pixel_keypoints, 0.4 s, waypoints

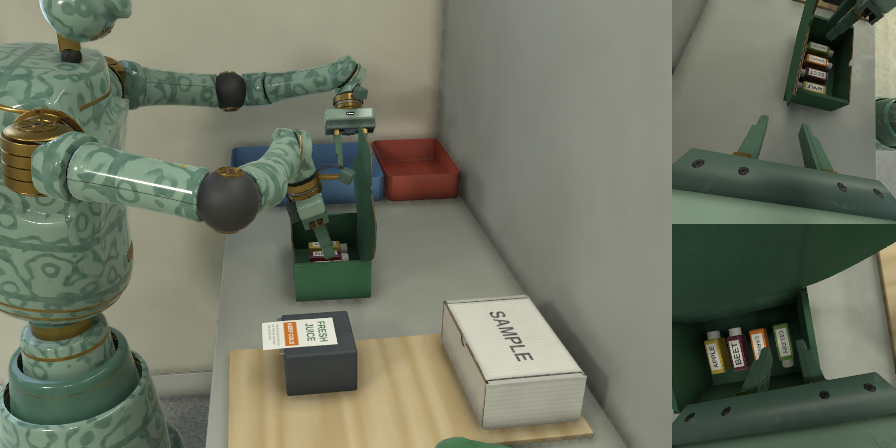R -17 44 1384, 32 85 42, 12 41 -91, 35. L 37 -139 1615, 6 98 -18, -100 5 -8, 44. Base. Camera 714, -1 -91 -42

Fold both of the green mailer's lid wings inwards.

R483426436489505444507517449 L512331500 B500500500
